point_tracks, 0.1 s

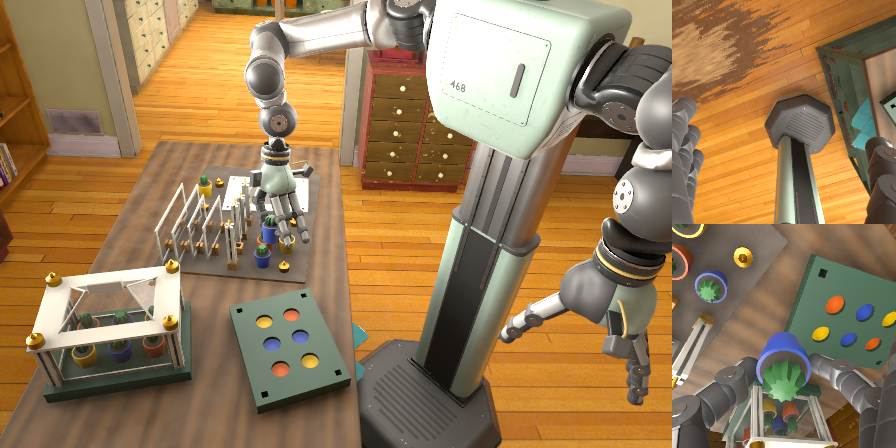R -141 3 1044, -11 90 42, 68 38 -63, 35, tips 0 -28 145, 23 88 140, 0 25 146, -23 88 140. L 289 161 588, -6 79 62, -91 -30 29, 126, tips 0 76 145, 23 -74 147, 0 -74 147, -23 -74 147. Base. Camera 847, 6 -79 -61
0: (273.7, 172.3, 0.994)
1: (263.0, 219.6, 1.061)
2: (278.2, 229.2, 1.026)
3: (0.000, -0.028, 0.145)
4: (0.023, 0.088, 0.140)
5: (0.000, 0.025, 0.146)
6: (-0.023, 0.088, 0.140)
10: (610.2, 285.1, 0.515)
11: (509.7, 332.4, 0.610)
12: (635.0, 377.1, 0.567)
13: (0.000, 0.076, 0.145)
14: (0.023, -0.074, 0.147)
15: (0.000, -0.074, 0.147)
16: (-0.023, -0.074, 0.147)
base: (0.000, 0.000, 0.000)

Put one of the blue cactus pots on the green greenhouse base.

0: (279.9, 190.7, 0.955)
1: (272.9, 237.4, 1.026)
2: (284.5, 245.9, 1.001)
3: (0.000, -0.019, 0.142)
4: (0.023, 0.090, 0.140)
5: (0.000, 0.010, 0.142)
6: (-0.023, 0.090, 0.140)
10: (611.1, 285.4, 0.514)
11: (510.3, 332.6, 0.610)
12: (635.6, 377.4, 0.567)
